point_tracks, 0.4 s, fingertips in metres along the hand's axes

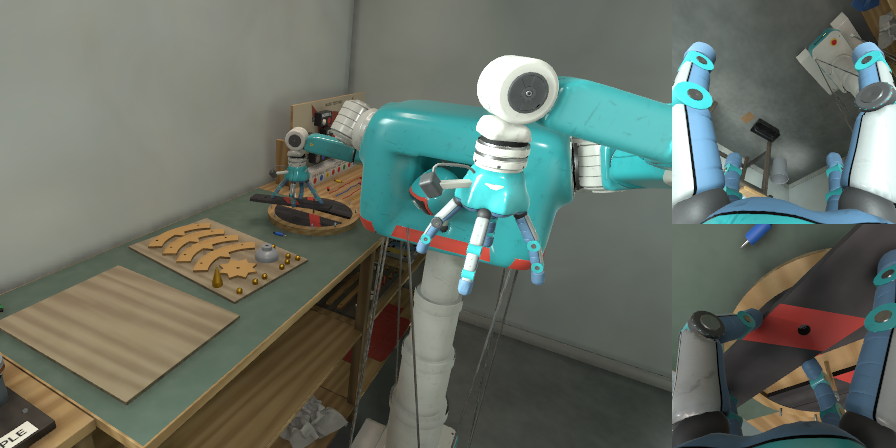R -134 -80 1526, -3 92 38, 25 -36 90, 51, tips 0 -32 123, 87 0 116, 0 33 123, -87 0 116. L 183 47 573, -6 91 40, -89 -24 40, 126, tips 0 73 123, 73 0 123, 0 -73 123, -73 0 123. Base. Camera 1504, 7 -91 -40
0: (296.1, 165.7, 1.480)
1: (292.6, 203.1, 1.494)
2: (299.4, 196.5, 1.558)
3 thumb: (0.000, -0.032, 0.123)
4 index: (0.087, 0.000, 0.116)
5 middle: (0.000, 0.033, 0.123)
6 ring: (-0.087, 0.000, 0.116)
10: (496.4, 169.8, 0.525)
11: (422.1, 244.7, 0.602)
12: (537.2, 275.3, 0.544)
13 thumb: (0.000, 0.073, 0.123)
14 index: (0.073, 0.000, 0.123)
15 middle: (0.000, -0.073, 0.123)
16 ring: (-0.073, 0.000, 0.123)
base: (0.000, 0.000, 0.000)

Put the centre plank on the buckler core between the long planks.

0: (315.9, 158.5, 1.560)
1: (311.7, 193.2, 1.583)
2: (319.4, 189.0, 1.630)
3 thumb: (0.000, -0.018, 0.118)
4 index: (0.082, 0.000, 0.119)
5 middle: (0.000, 0.013, 0.116)
6 ring: (-0.085, 0.000, 0.118)
10: (496.5, 170.1, 0.525)
11: (422.2, 244.9, 0.602)
12: (537.3, 275.6, 0.544)
